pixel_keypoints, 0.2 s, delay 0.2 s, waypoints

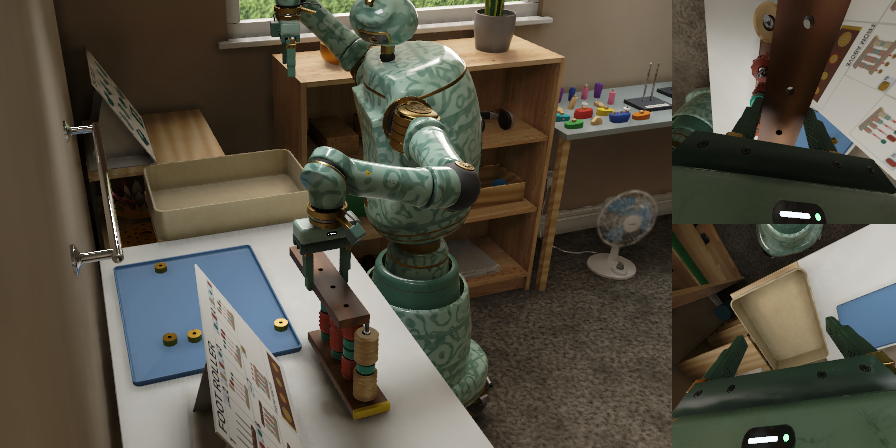R -123 -412 1875, -2 88 47, 16 47 -87, 110. L -17 100 1305, -1 88 47, -93 16 -33, 55. Base. Camera 933, 1 -88 -47

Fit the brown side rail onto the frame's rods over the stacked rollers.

R451193500450252500455273500 L501490506483582507517573505 B500500500
